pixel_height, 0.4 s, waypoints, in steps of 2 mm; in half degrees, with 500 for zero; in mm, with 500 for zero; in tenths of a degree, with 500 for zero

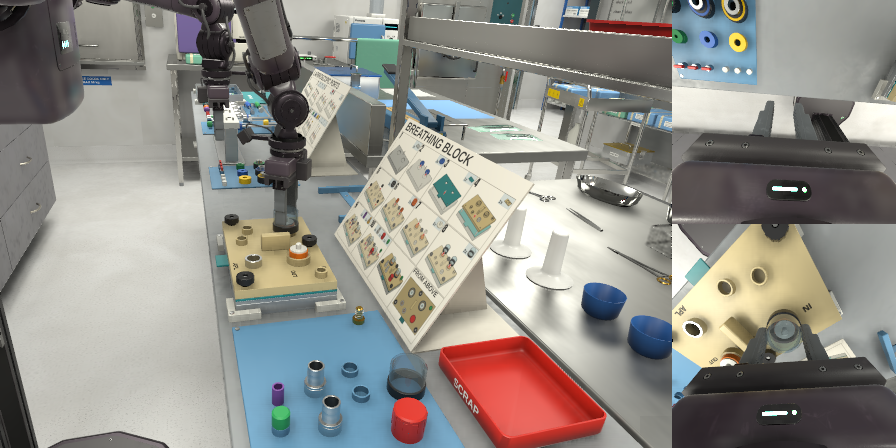R -78 377 898, 0 100 0, 26 0 97, 47. L -271 300 1197, 0 100 0, 28 0 -96, 27. Base. Camera 1321, 2 40 92, 100 -6 0

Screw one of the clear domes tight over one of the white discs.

R285213471500492500490 L218133510 B500500500
